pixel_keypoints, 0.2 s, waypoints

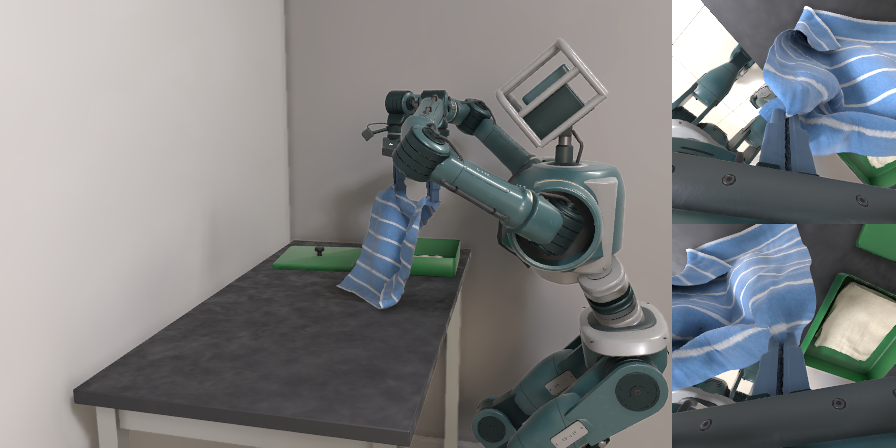R 161 -98 1730, 0 98 20, -36 -19 91, 2. L 223 -64 1554, 2 98 21, -37 -19 91, 2. Base. Camera 1300, -1 -98 -20

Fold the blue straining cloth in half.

R582341487581413485580412490 L594346464593427462595428465 B500500500
